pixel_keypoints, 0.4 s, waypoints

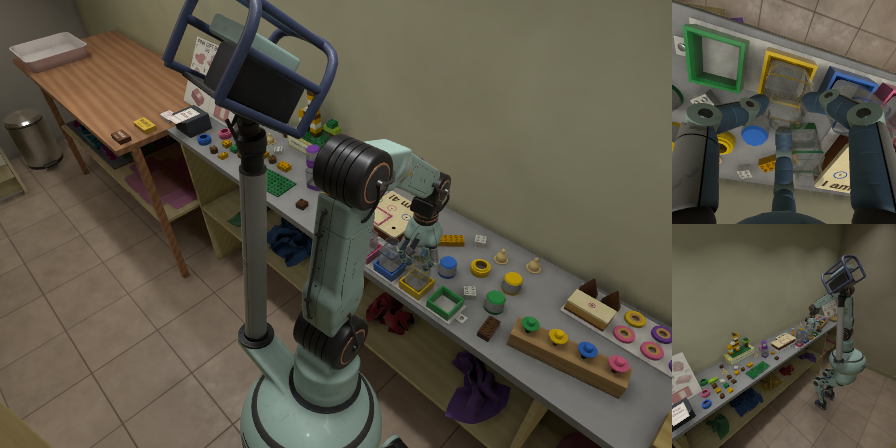R 222 97 1203, 4 74 67, -50 -57 65, 34, tips 0 -24 146, 24 13 145, -21 12 145. Base. Camera 1001, -5 -74 -67

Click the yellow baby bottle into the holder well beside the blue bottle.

R586510510587567513577553505t500517492i477487489m522486488 B500500500
